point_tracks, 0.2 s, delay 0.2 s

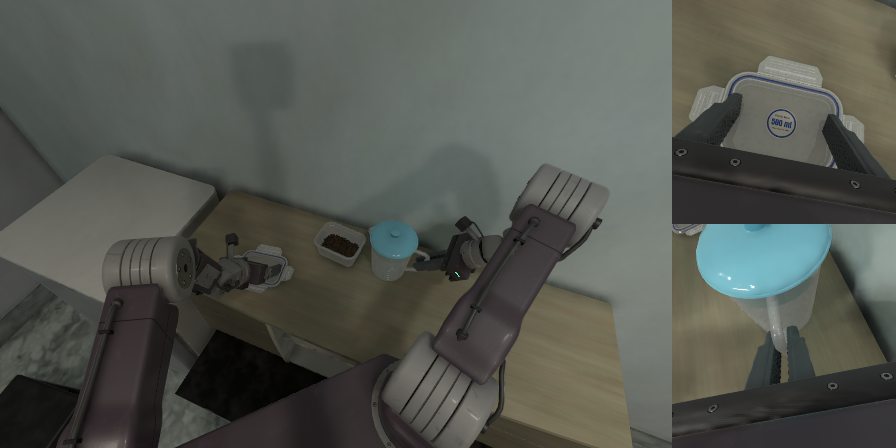R 223 105 877, -59 24 77, 47 -67 57, 10. L -215 118 950, 16 1 99, 97 18 -16, 94. Camera 820, 0 -65 -76
0: (459.2, 255.5, 0.784)
1: (417.5, 267.0, 0.868)
2: (421.2, 258.6, 0.885)
10: (241.6, 269.3, 0.832)
11: (278.6, 268.2, 0.941)
12: (241.4, 260.1, 0.959)

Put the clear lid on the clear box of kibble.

0: (462.6, 257.2, 0.781)
1: (420.6, 268.3, 0.866)
2: (423.9, 260.5, 0.882)
10: (241.1, 267.3, 0.826)
11: (279.1, 266.7, 0.935)
12: (240.1, 258.3, 0.954)
